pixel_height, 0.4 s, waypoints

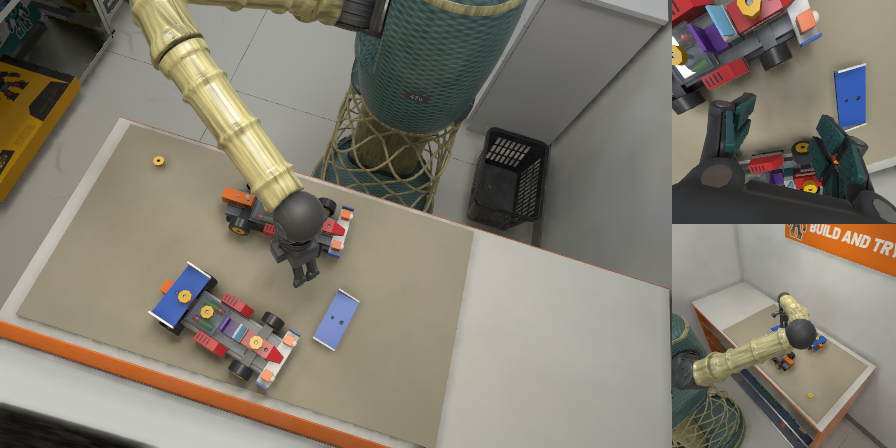R 12 938 327, -1 100 0, 53 1 -85, 76. Base. Camera 1083, 10 91 41, 99 -11 0

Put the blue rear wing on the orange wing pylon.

R330319106500443500500 B500500500
